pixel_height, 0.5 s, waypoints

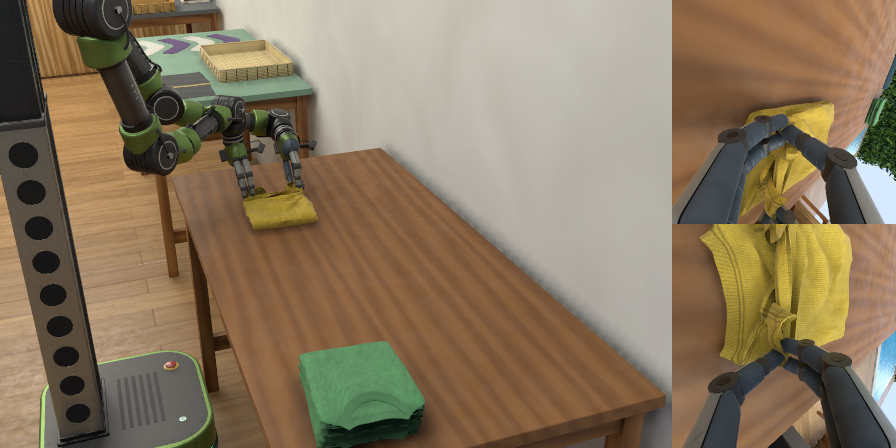R -269 830 1957, 27 79 -55, 24 -61 -75, 0, tips 0 -8 145, 12 5 147, -12 4 147. L -129 827 2002, 22 73 -64, 22 -68 -70, 0, tips 0 6 145, 12 -4 147, -12 -5 146. Base. Camera 876, -1 43 90, 100 3 0

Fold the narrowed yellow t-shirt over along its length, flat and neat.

R246190046496500498500t500515493i500487494m500488494 L296183047496500499501t500485492i500513493m500512495 B500500500
